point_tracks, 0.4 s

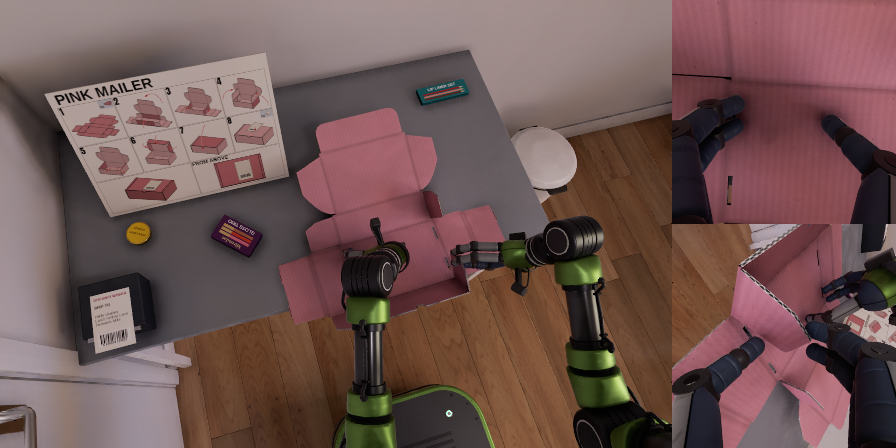R 274 79 993, -84 14 53, -54 -33 -77, 37, tips 0 -27 145, 12 27 146, -12 28 147. L 76 62 1037, -21 -6 98, 95 -23 19, 71, tips 0 44 145, 12 -43 146, -12 -45 146. Base. Camera 1770, 5 -35 -94
0: (519.9, 253.8, 0.930)
1: (465.8, 263.1, 1.015)
2: (457.1, 256.0, 0.971)
3: (0.000, -0.027, 0.145)
4: (0.012, 0.027, 0.146)
5: (-0.012, 0.028, 0.147)
10: (385.7, 257.7, 0.919)
11: (387.5, 245.9, 1.045)
12: (349.7, 255.5, 1.028)
13: (0.000, 0.044, 0.145)
14: (0.012, -0.043, 0.146)
15: (-0.012, -0.045, 0.146)
base: (0.000, 0.000, 0.000)

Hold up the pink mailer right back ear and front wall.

0: (536.9, 279.6, 0.885)
1: (485.1, 254.9, 0.976)
2: (485.3, 242.0, 0.945)
3: (0.000, -0.021, 0.144)
4: (0.012, 0.022, 0.146)
5: (-0.012, 0.021, 0.146)
10: (384.7, 259.5, 0.928)
11: (386.8, 248.3, 1.054)
12: (349.1, 257.7, 1.036)
15: (-0.012, -0.044, 0.147)
